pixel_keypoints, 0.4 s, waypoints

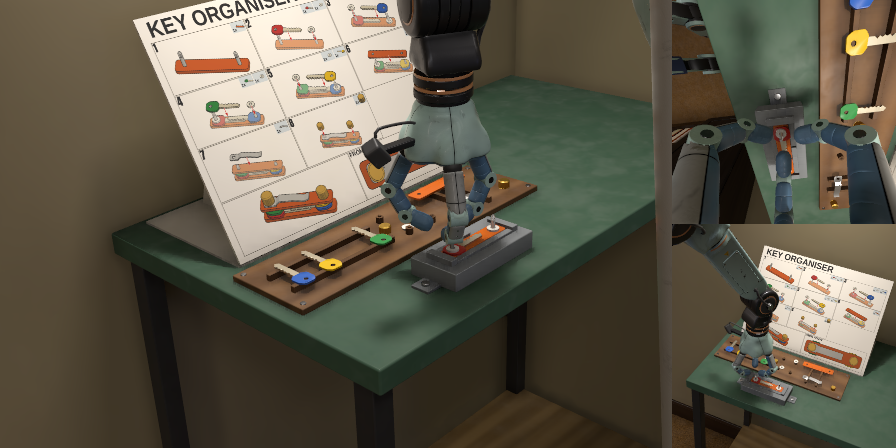R 116 8 1008, 6 90 43, -12 -43 90, 26, tips 0 -22 133, 18 10 133, -18 10 133. Base. Camera 495, -6 -90 -43

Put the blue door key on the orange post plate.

R506356483525530484499505483t500498500i502502500m497501500
